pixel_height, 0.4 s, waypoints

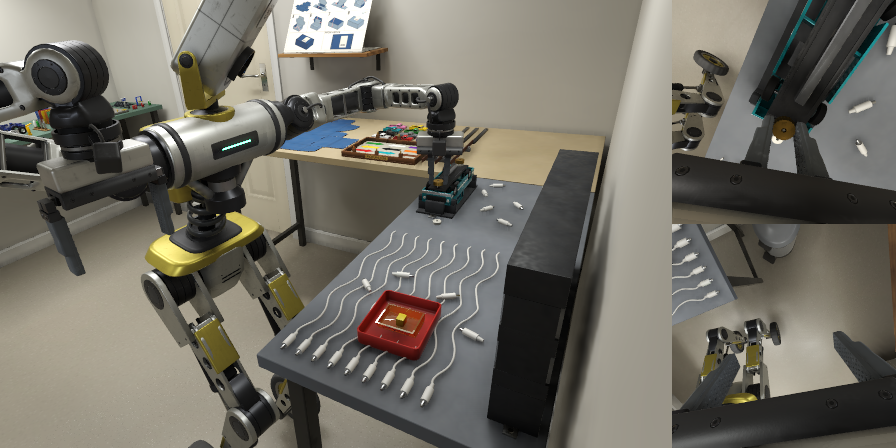R -289 252 483, 0 100 0, -63 0 -78, 110. L 240 416 1055, 0 100 0, 96 0 -27, 25. Base. Camera 510, -3 45 89, 100 7 0

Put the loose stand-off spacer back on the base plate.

R123242258 L438178094500600500475 B500500500
